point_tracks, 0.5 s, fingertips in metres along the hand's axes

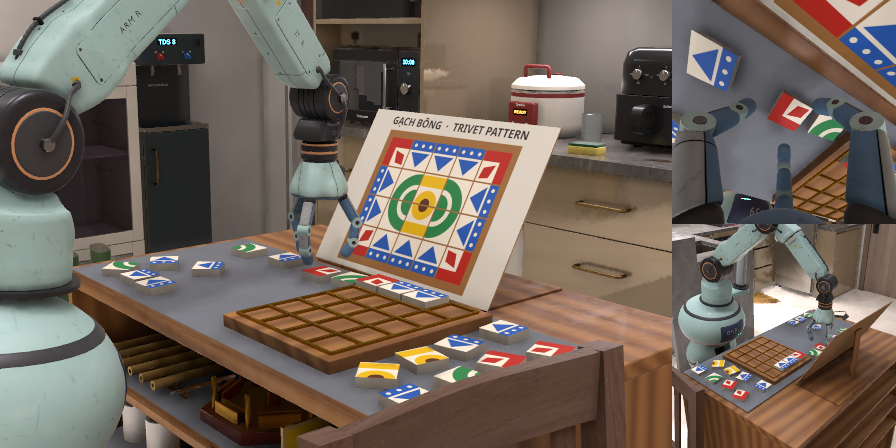R -29 42 1509, -1 98 21, 64 17 -75, 72, tips 0 -44 147, 38 22 147, -38 22 147. Base. Camera 418, 0 -98 -21
0: (318.1, 176.8, 1.484)
1: (300.5, 243.6, 1.544)
2: (335.3, 254.1, 1.475)
3 thumb: (0.000, -0.044, 0.147)
4 index: (0.038, 0.022, 0.147)
5 middle: (-0.038, 0.022, 0.147)
base: (0.000, 0.000, 0.000)

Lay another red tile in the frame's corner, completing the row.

0: (316.7, 182.6, 1.489)
1: (299.3, 249.0, 1.548)
2: (334.3, 259.7, 1.479)
